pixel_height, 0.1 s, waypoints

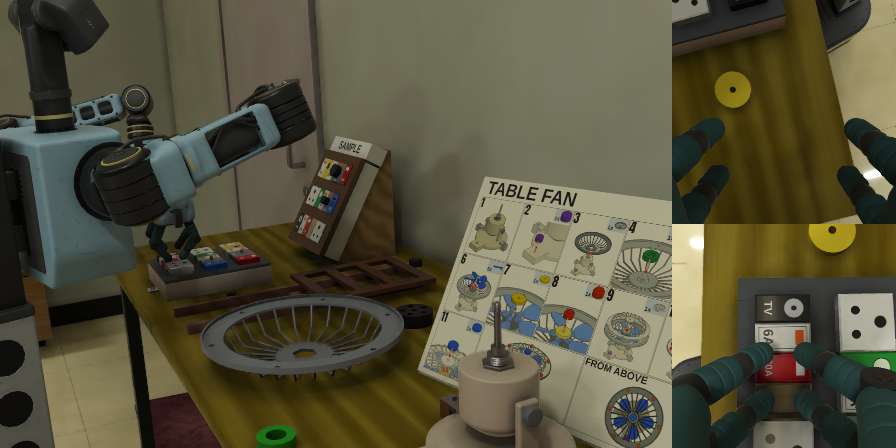R -358 404 1554, -16 92 37, 91 0 41, 13, tips 19 -14 131, 19 14 131, -19 14 131, -19 -14 130. L -451 330 1756, 4 96 -26, -99 0 -16, 78, tips 19 47 131, 19 -47 131, -19 -47 131, -19 47 131. Base. Camera 481, -1 23 97, 100 6 0

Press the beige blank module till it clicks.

R174243096501500501500t500500500i500501500m500500500r500500501 L146196152500500500499t500500500i500500500m500500500r500499500 B500500499
